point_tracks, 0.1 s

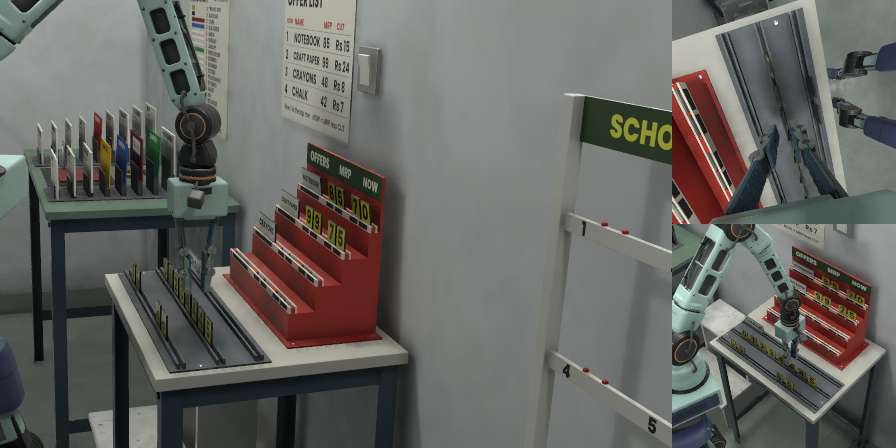R -249 100 1595, -5 97 24, -93 4 -37, 21. Base. Camera 572, 5 -97 -24
0: (196.1, 213.8, 1.566)
1: (206.4, 278.4, 1.603)
2: (183.8, 279.9, 1.587)
base: (0.000, 0.000, 0.000)

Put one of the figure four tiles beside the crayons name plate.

0: (195.3, 216.2, 1.566)
1: (205.6, 280.9, 1.602)
2: (182.9, 282.4, 1.587)
